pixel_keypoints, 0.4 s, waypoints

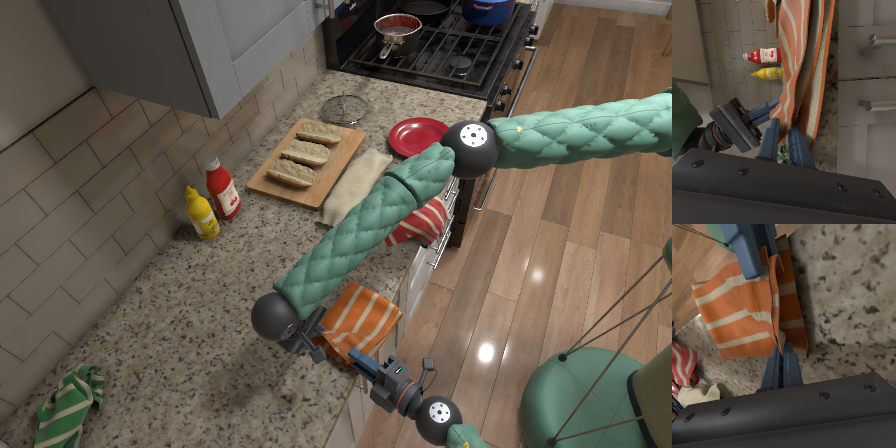R -40 237 975, 34 33 88, -56 82 -9, 3. L 39 287 933, -75 -41 52, -5 81 58, 14. Base. Camera 1366, -8 -64 -76

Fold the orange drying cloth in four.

R459645500483651500479660501 L567752494 B500500500
